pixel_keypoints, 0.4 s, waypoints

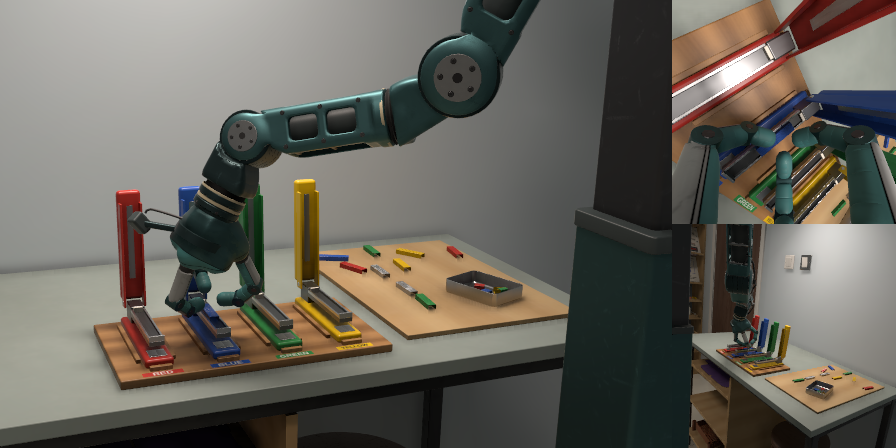R -170 103 1230, -11 75 65, 61 -47 64, 21, tips 0 -19 136, 16 9 136, -16 9 137. Base. Camera 473, 3 -97 -25

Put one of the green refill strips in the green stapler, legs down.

R496487544465586544483565544t500500500i499500500m500500500 B500500500
